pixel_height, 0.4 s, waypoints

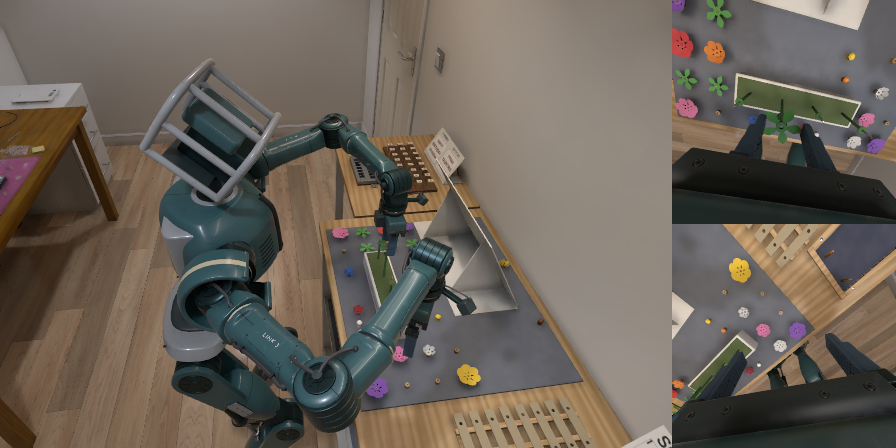R 181 754 560, -1 100 0, -37 0 -93, 110. L 158 810 881, 0 100 0, 14 0 -99, 48. Base. Camera 1000, 1 64 77, 100 -2 0

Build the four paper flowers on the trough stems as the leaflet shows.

R415328246 L387246181500499500497 B500500500
